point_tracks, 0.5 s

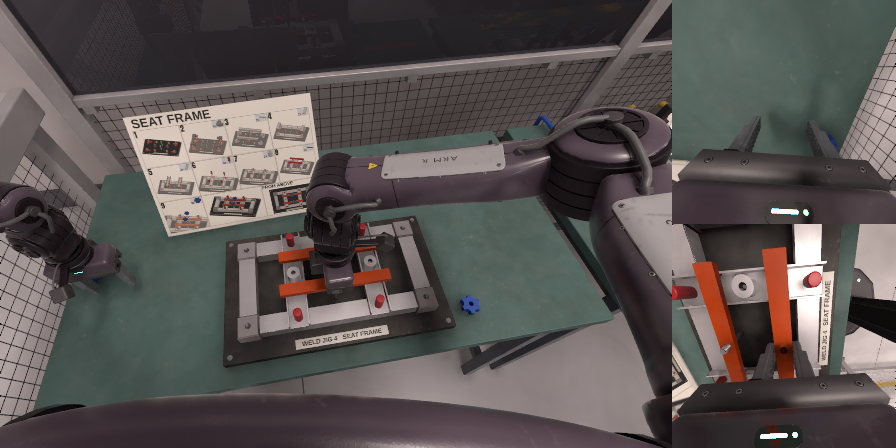R -2 117 665, 0 56 83, 17 81 -55, 24. L -490 131 714, 0 56 83, -97 20 -14, 66. Base. Head 3 56. Camera 710, 0 -56 -83
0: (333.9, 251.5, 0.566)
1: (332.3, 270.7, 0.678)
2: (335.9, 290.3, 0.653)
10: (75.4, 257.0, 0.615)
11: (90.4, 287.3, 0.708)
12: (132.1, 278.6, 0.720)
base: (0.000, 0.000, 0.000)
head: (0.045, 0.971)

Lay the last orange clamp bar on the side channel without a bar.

0: (333.9, 254.7, 0.575)
1: (333.2, 278.2, 0.680)
2: (334.9, 287.1, 0.669)
10: (75.3, 257.1, 0.615)
11: (90.4, 287.3, 0.708)
12: (132.0, 278.6, 0.720)
